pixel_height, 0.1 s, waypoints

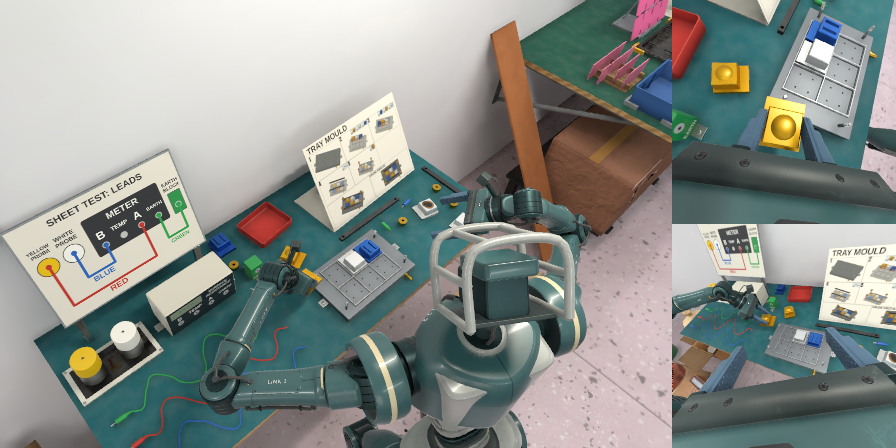R 304 991 849, -81 54 25, 30 1 95, 110. L -29 1263 841, 36 79 50, 81 0 -58, 46. Base. Camera 1362, 3 77 64, 100 -4 0

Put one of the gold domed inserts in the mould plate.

R440216372 L307276101500489499490 B500500500
